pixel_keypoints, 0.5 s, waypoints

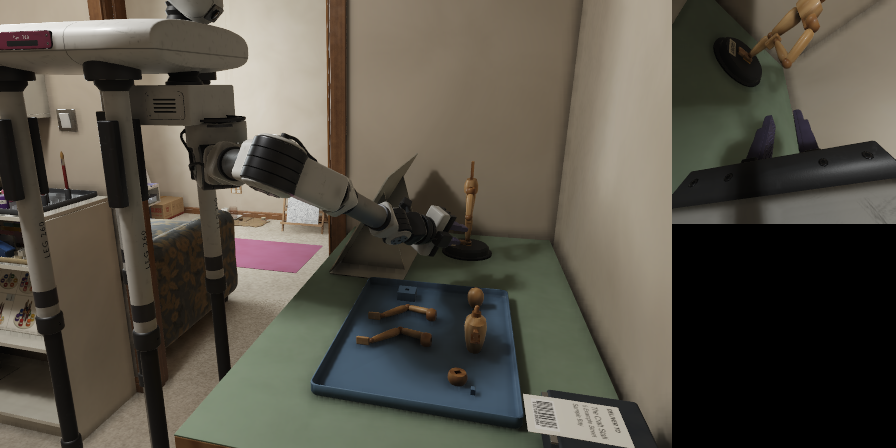R 298 25 1192, 78 9 62, 40 -83 -38, 27. Base. Camera 477, -1 -96 -28

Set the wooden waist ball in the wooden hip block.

R578524452613547445627525429 B500500500
